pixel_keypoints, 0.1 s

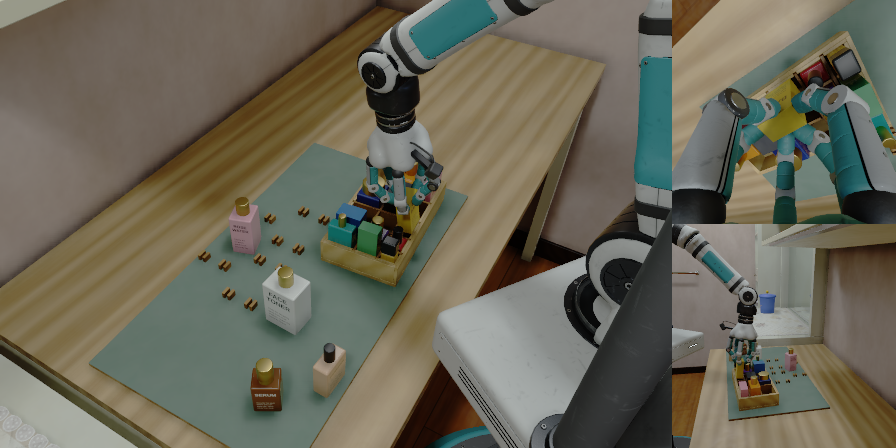R 116 -47 1006, 17 71 68, -88 -20 43, 20, tips 0 -19 145, 24 -8 146, 8 15 144, -8 15 144, -26 -8 146. Base. Camera 1545, 1 -73 -69

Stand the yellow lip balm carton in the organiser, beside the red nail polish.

R560375504574462507560458500t500524484i465512475m502470484r497471485l535512475 B500500500
